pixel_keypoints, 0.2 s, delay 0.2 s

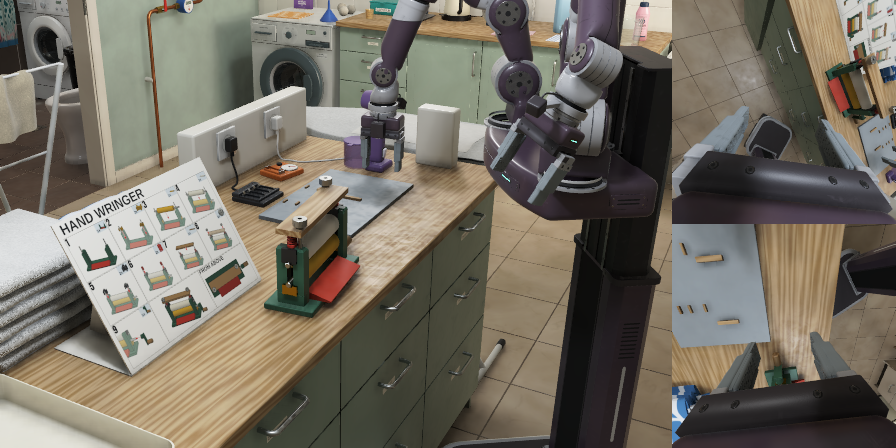R 111 -145 1960, 0 92 39, 93 14 -33, 71. L 305 -72 1351, -45 80 38, -45 -58 68, 94. Base. Camera 836, 0 -92 -40

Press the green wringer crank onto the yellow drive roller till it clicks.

done
